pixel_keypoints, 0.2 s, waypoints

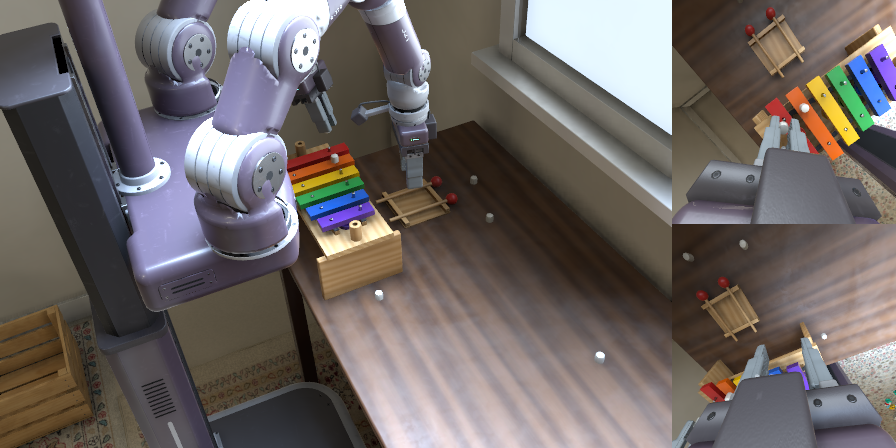R 141 -96 1347, 10 75 65, 12 64 -76, 48. L -20 -208 1494, 36 78 51, -42 62 -66, 15. Base. Camera 1743, -10 -75 -65

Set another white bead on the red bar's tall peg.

R572341500570406500577438500 L469282502489362505493354499 B500500500
